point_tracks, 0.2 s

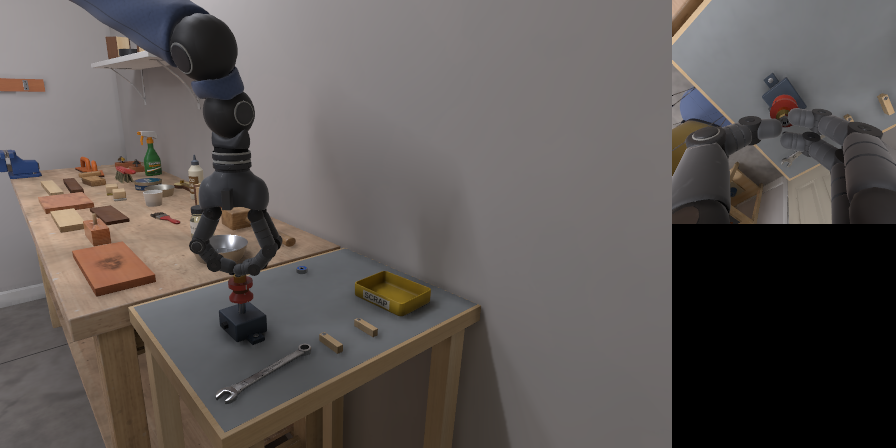R -166 82 722, -1 96 29, 100 2 -1, 2, tips 0 -14 159, 15 14 161, -15 7 158. Base. Camera 405, 1 -96 -29
0: (233.5, 202.7, 0.687)
1: (231.1, 271.0, 0.722)
2: (243.7, 271.2, 0.722)
3: (0.000, -0.014, 0.159)
4: (0.015, 0.014, 0.161)
5: (-0.015, 0.007, 0.158)
base: (0.000, 0.000, 0.000)

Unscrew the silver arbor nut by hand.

0: (235.0, 203.1, 0.688)
1: (232.7, 272.1, 0.719)
2: (244.7, 270.7, 0.725)
3: (0.000, -0.013, 0.158)
4: (0.015, 0.013, 0.161)
5: (-0.015, 0.006, 0.158)
